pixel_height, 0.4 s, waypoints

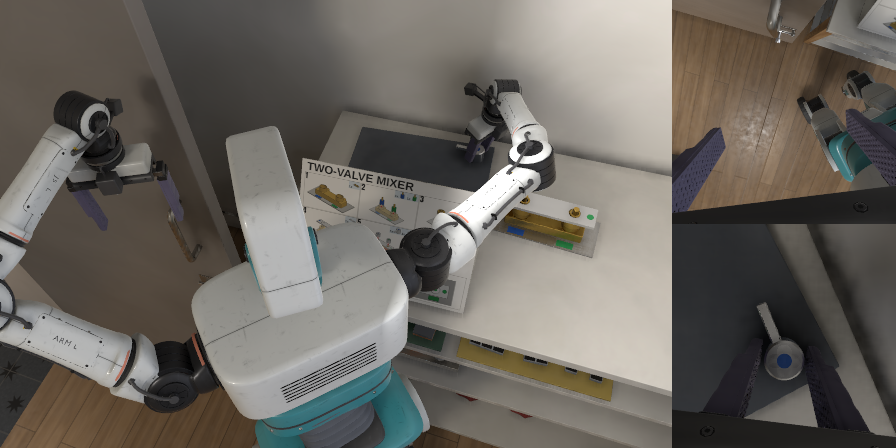R 280 1305 1147, -13 98 17, 80 0 60, 46. L -426 893 671, 0 100 1, 100 0 9, 128. Base. Camera 1337, -6 81 58, 100 8 0

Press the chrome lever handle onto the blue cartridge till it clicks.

R476151033500500500481 L140216444 B500500500
